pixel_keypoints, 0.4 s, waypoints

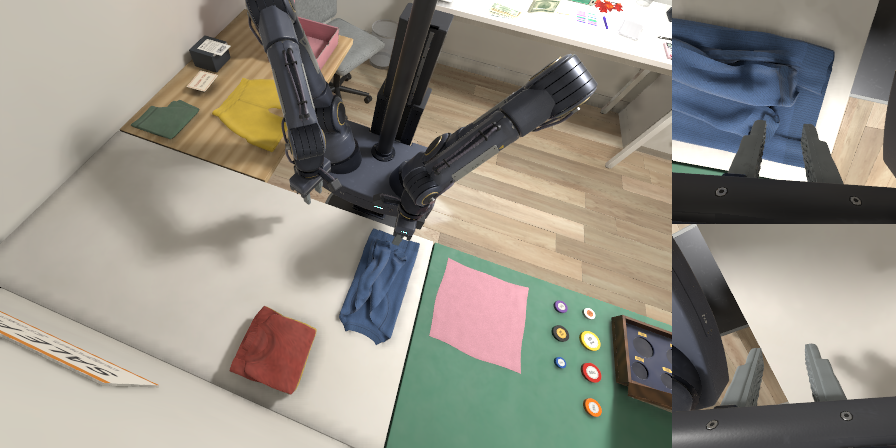R -67 -85 875, -1 43 90, -63 70 -34, 37. L 181 34 890, -8 54 84, 28 -79 54, 32. Base. Camera 864, 6 -48 -87

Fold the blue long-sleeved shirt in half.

R502433509504461506496479506 L580486495570507498566529500 B500500500
